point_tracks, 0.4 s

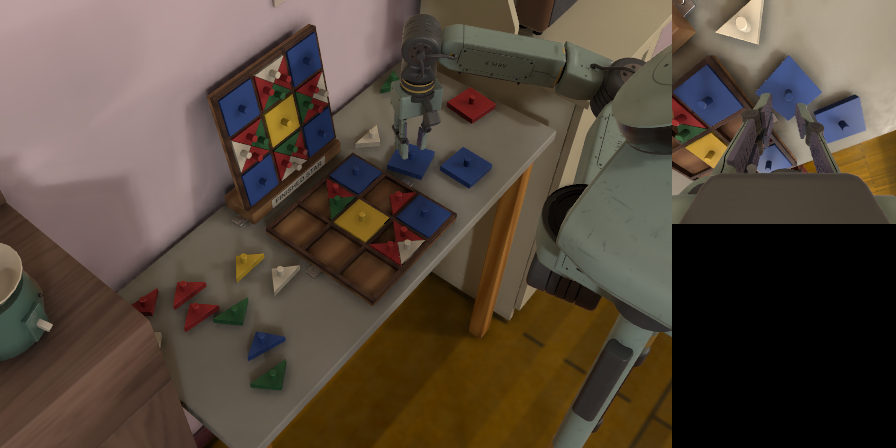R 150 -160 1504, 1 64 77, 94 -26 20, 30. Base. Camera 1133, -1 -63 -77
0: (415.2, 95.3, 1.412)
1: (399.1, 144.7, 1.499)
2: (422.3, 138.8, 1.509)
base: (0.000, 0.000, 0.000)

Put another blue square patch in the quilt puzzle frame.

0: (416.4, 94.8, 1.425)
1: (400.4, 143.5, 1.514)
2: (423.2, 137.4, 1.524)
